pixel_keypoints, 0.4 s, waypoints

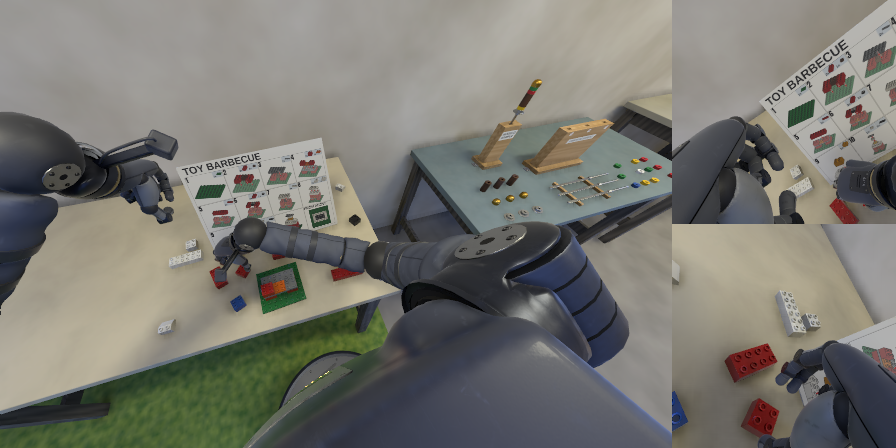R -295 122 669, -1 61 80, -94 -27 20, 51, tips 15 14 124, 23 80 126, 6 79 125, -10 40 66, -22 39 59. L -314 -29 427, 0 60 80, 37 74 -56, 12, tips 18 -28 106, 17 -66 108, 6 -44 74, -10 -40 66, -22 -39 59. Base. Head -37 53. Camera 662, 0 -60 -80

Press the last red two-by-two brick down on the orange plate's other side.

R388532525412568523395559520t500504500i500495500m500496500r500500500l500500500 L288396501335487497336465504t500500500i500500500m500500500r500500500l500500500 B500500500 E501500
